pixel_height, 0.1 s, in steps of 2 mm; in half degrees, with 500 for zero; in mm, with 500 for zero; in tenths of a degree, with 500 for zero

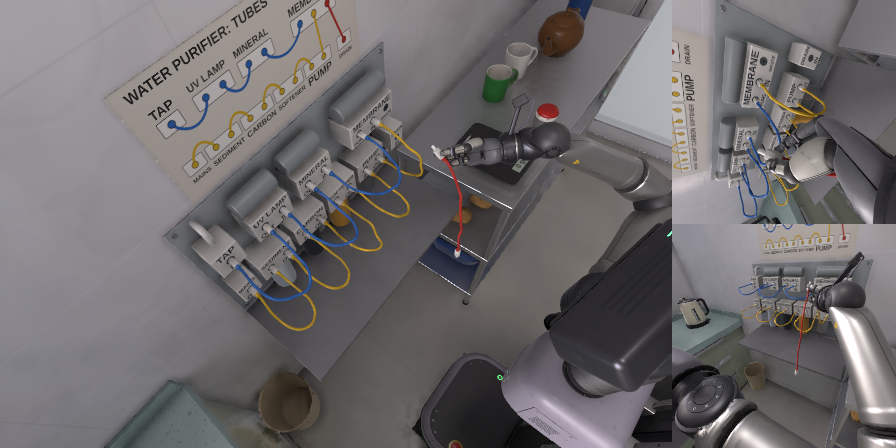R 131 610 520, -92 -24 -29, -37 75 55, 3, tips 13 28 104, 13 49 105, 6 38 53, -9 36 47. Base. Camera 1786, -13 85 51, 99 15 0

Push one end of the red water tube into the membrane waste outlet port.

R443136583477504489497t502508498i502491497m500500500r500500499 B500500500
